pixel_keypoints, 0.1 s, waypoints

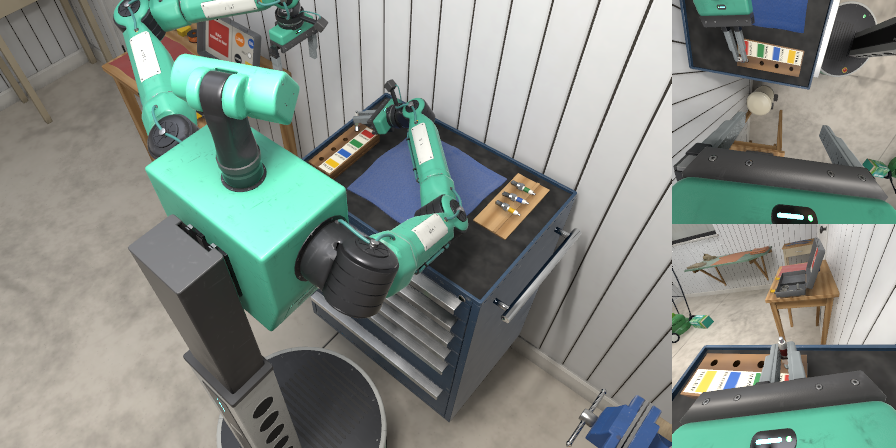R 69 -315 1669, -75 -9 66, 52 -69 50, 11. L -101 -412 1461, 6 61 79, -68 60 -42, 110. Base. Camera 2175, -7 -61 -79

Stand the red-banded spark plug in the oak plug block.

R555346509520350511524345507 L454199501442280500477243500 B500500500
